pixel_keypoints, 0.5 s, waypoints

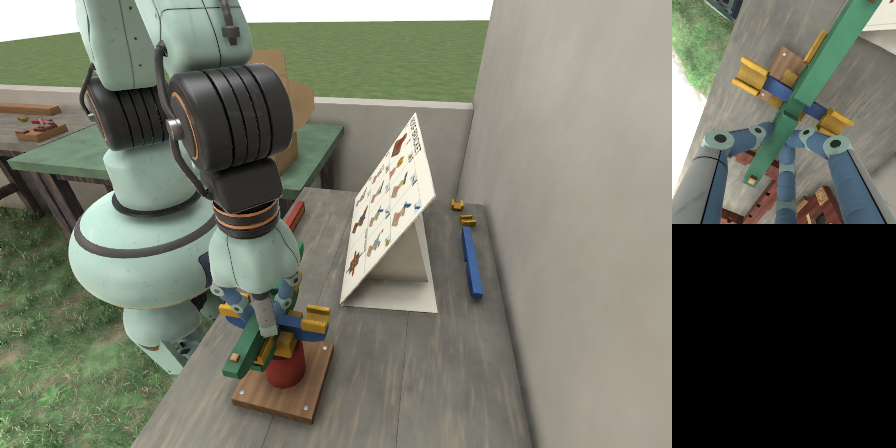R -89 115 418, -3 79 61, 97 17 -17, 10, tips 0 -21 146, 6 8 143, -6 8 143. Base. Camera 527, -3 -82 -57

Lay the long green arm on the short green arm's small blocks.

R418537514422640509437646514t500522488i485484487m515484486 B500500500
